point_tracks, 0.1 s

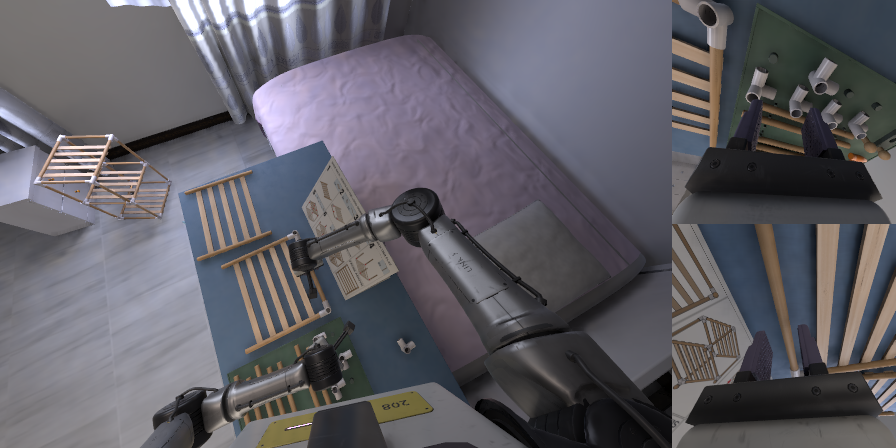R -94 152 792, 0 37 93, -90 40 -16, 34. L -28 387 672, 1 36 93, 62 73 -29, 50. Base. Camera 875, 0 -36 -93
0: (304.2, 258.7, 0.680)
1: (315.6, 262.8, 0.796)
2: (301.4, 269.4, 0.788)
10: (323.4, 360.5, 0.560)
11: (332.9, 362.7, 0.662)
12: (318.6, 341.7, 0.682)
base: (0.000, 0.000, 0.000)

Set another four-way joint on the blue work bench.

0: (304.1, 258.6, 0.680)
1: (315.5, 262.8, 0.796)
2: (301.3, 269.3, 0.788)
10: (335.6, 371.1, 0.556)
11: (341.2, 372.9, 0.657)
12: (329.9, 349.0, 0.679)
